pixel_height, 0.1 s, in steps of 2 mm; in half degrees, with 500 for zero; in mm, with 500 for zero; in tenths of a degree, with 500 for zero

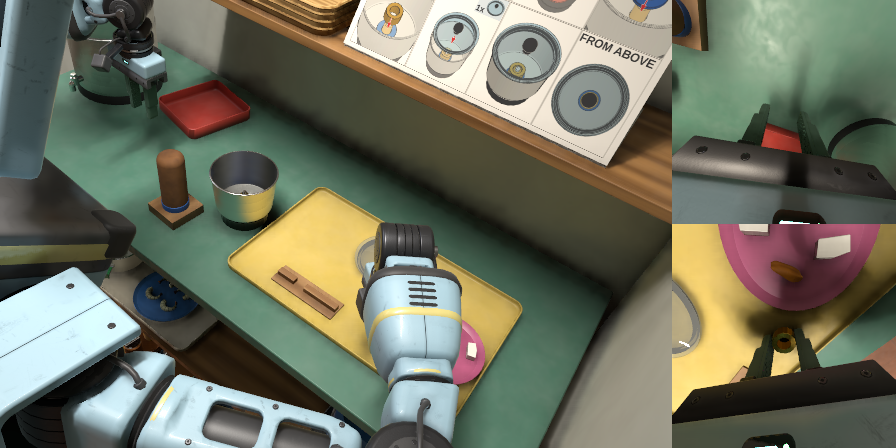R 155 746 500, 1 100 1, 25 1 -97, 30. L -306 657 938, 0 100 0, -77 0 64, 40. Base. Camera 1505, 8 71 70, 99 -12 0

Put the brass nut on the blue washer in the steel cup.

R377334379500500500470 L143105424 B500500500
